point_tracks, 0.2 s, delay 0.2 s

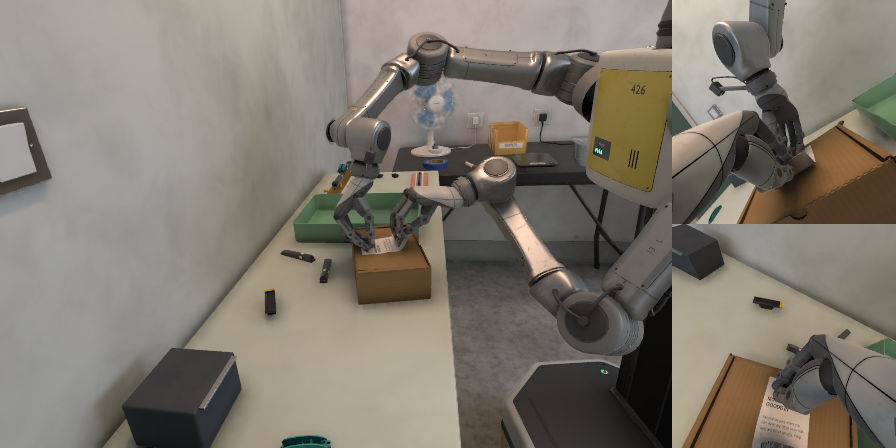R 70 42 904, 46 89 4, -85 42 31, 0, tips 18 44 134, 25 55 135, 6 53 134, -12 53 131. L 143 16 912, -50 81 29, 86 44 25, 0, tips 17 -42 134, 25 -55 136, 7 -56 136, -11 -52 131. Base. Camera 1257, -9 -92 -38
0: (342.0, 193.9, 0.899)
1: (370.5, 240.3, 0.901)
2: (362.6, 244.0, 0.907)
3: (0.018, 0.044, 0.134)
4: (0.025, 0.055, 0.135)
5: (0.006, 0.053, 0.134)
6: (-0.012, 0.053, 0.131)
10: (429.2, 185.2, 0.876)
11: (402.4, 232.3, 0.914)
12: (395.0, 228.4, 0.909)
13: (0.017, -0.042, 0.134)
14: (0.025, -0.055, 0.136)
15: (0.007, -0.056, 0.136)
16: (-0.011, -0.052, 0.131)
base: (0.000, 0.000, 0.000)

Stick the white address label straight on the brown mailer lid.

0: (342.1, 194.5, 0.900)
1: (370.7, 240.9, 0.901)
2: (362.8, 244.6, 0.908)
3: (0.018, 0.047, 0.133)
4: (0.024, 0.053, 0.135)
5: (0.007, 0.054, 0.135)
6: (-0.012, 0.055, 0.132)
10: (430.0, 185.1, 0.876)
11: (403.4, 232.3, 0.914)
12: (395.4, 228.1, 0.909)
13: (0.017, -0.039, 0.134)
14: (0.025, -0.058, 0.136)
15: (0.007, -0.060, 0.136)
16: (-0.011, -0.055, 0.131)
